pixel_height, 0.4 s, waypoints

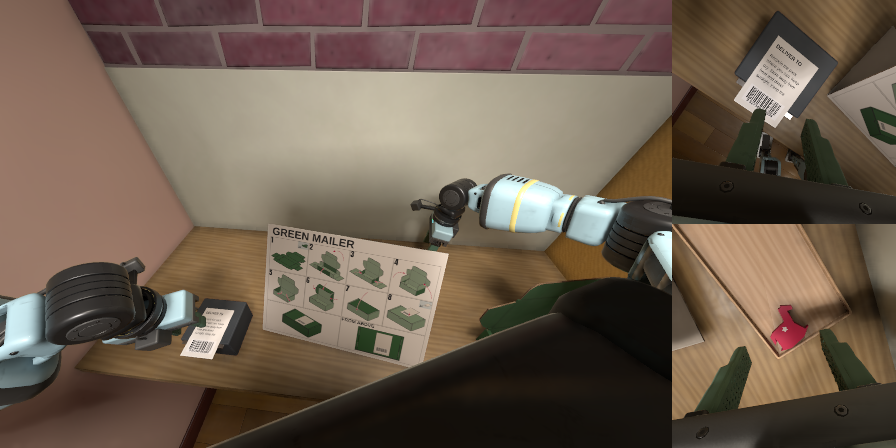R 290 530 479, -10 99 2, 30 1 95, 67. L -293 445 197, -2 96 29, 95 -7 30, 36. Base. Camera 633, 0 67 75, 100 0 0

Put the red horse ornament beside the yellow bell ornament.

R423253069501499500500 L187324188
